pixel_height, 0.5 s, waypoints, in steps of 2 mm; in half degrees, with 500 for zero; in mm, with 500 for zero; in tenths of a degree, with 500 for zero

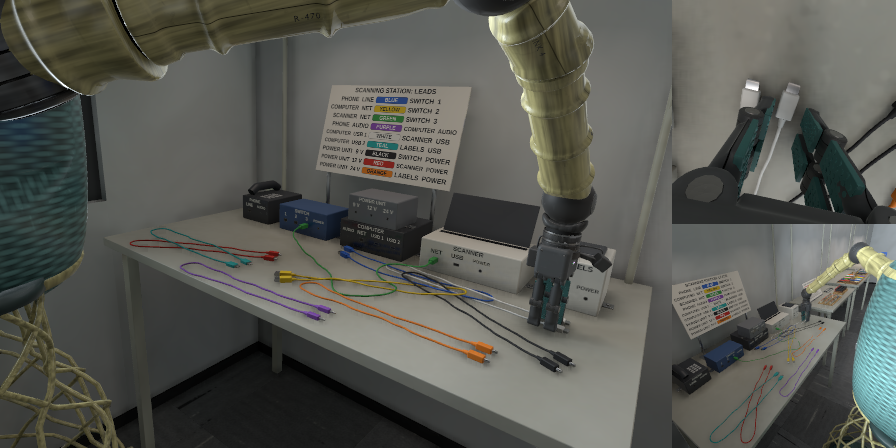R 427 383 761, 0 100 0, -67 0 -74, 31. Base. Camera 1188, 1 27 96, 100 -4 0

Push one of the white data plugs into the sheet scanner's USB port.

R544318397500500500500 B500500499
